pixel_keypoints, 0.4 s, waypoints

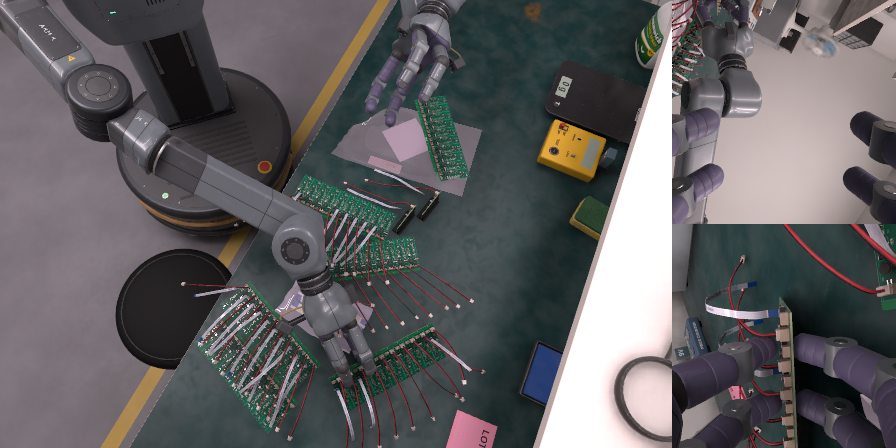R 36 267 935, 37 89 27, -26 -18 95, 8, tips 22 -13 175, 22 14 175, -22 16 175, -22 -11 175. L 105 -212 881, -38 86 -33, 40 -17 -90, 90, tips 22 55 176, 22 -55 176, -22 -54 176, -22 55 176. Camera 1006, 1 -39 -92

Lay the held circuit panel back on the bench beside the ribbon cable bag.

R492629500520719495514706504t500496501i500504500m500503501r500494501 L582236500578293497543333502t500500500i500500500m500499500r500500500
